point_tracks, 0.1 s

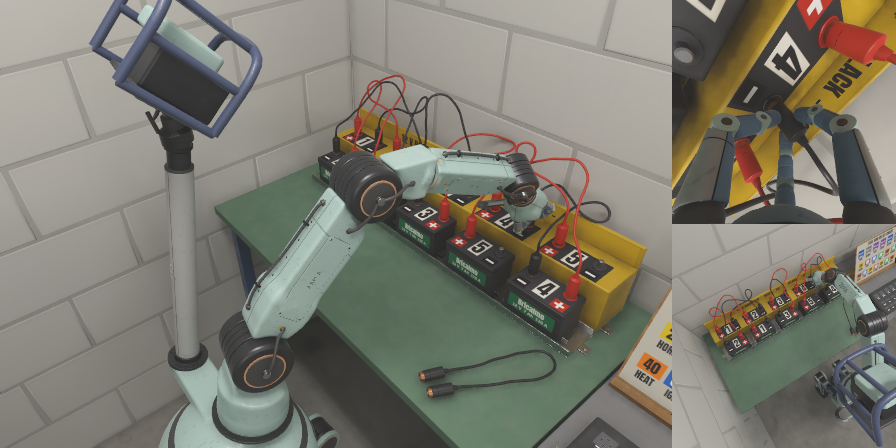R 472 -18 1258, 43 31 85, 48 -87 7, 20, tips 0 -13 142, 16 12 145, -17 13 145. Base. Camera 949, -5 -79 -61
0: (522.6, 198.5, 1.157)
1: (525.0, 222.8, 1.257)
2: (532.5, 208.5, 1.260)
3: (0.000, -0.013, 0.142)
4: (0.016, 0.012, 0.145)
5: (-0.017, 0.013, 0.145)
base: (0.000, 0.000, 0.000)

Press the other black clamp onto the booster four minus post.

0: (522.3, 203.2, 1.167)
1: (525.5, 225.0, 1.268)
2: (530.2, 216.3, 1.270)
3: (0.000, -0.001, 0.136)
4: (-0.009, -0.005, 0.128)
5: (0.008, -0.005, 0.128)
